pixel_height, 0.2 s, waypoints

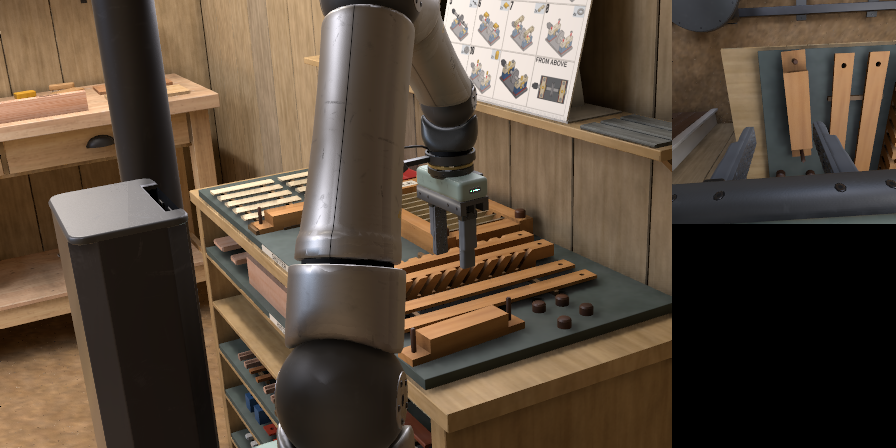R 134 459 1166, 0 100 0, -46 0 89, 57. Base. Camera 640, -3 33 94, 100 8 0

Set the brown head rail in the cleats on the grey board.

R453263158500499500500
